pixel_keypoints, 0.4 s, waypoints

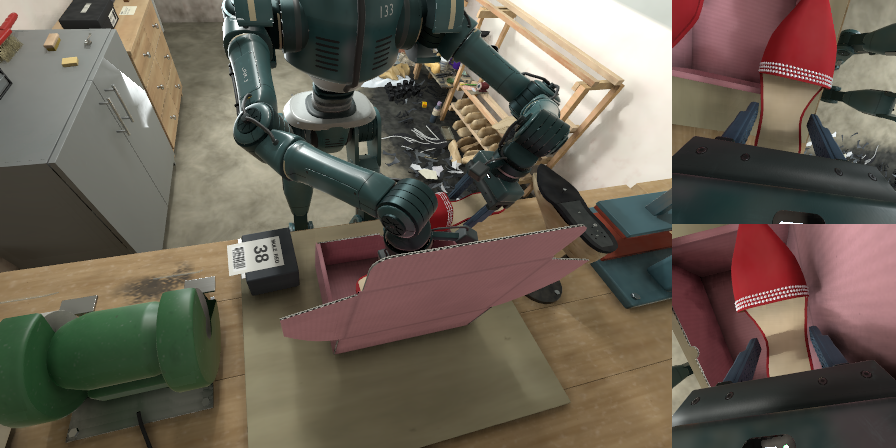R 133 112 545, 20 64 75, 20 72 -67, 69. L 279 -34 659, -30 56 77, -21 -83 52, 69. Base. Camera 663, 7 -59 -81

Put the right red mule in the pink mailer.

R561566623557589594571640616 L664418500617454496632497504 B500500500
